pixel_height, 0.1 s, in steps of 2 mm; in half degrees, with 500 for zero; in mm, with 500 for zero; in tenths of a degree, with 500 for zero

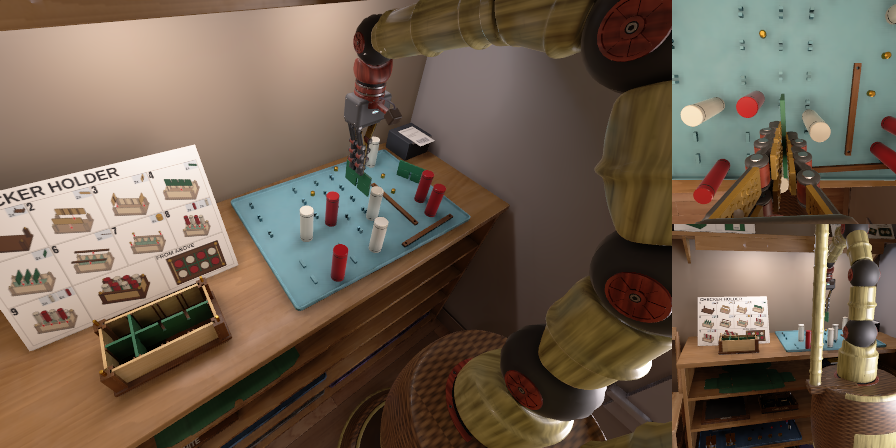R 90 454 649, 1 100 1, 80 -1 60, 4. Base. Camera 1458, 5 72 69, 100 -7 0

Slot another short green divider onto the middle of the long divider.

R340173502499501502496 B500500500
